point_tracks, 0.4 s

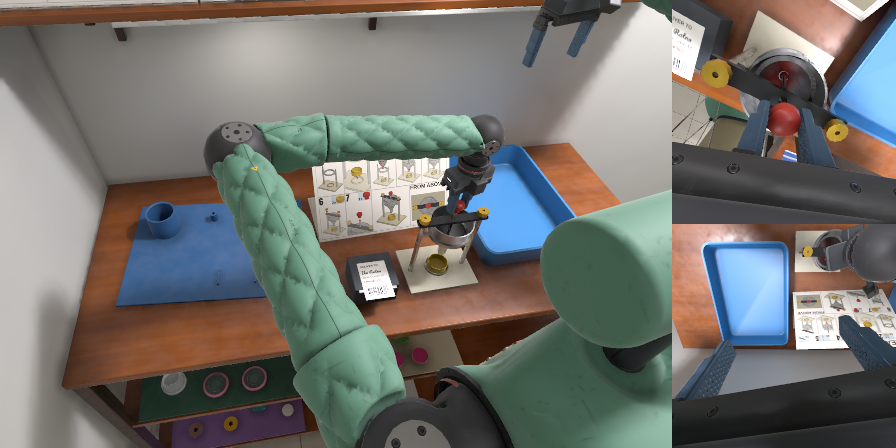R 438 -344 866, -4 66 75, -91 29 -30, 110. L 297 -45 1044, -4 66 75, 89 -32 32, 30. Base. Camera 1004, 4 -66 -75
0: (578.4, -9.5, 0.776)
1: (574.6, 48.4, 0.886)
2: (526.1, 59.2, 0.847)
10: (470.0, 167.3, 0.954)
11: (464.6, 201.5, 1.052)
12: (448.3, 207.6, 1.036)
base: (0.000, 0.000, 0.000)

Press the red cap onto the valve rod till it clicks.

0: (578.5, -9.5, 0.776)
1: (574.7, 48.4, 0.886)
2: (526.2, 59.2, 0.847)
10: (469.2, 169.2, 0.957)
11: (459.3, 204.9, 1.051)
12: (452.3, 207.5, 1.044)
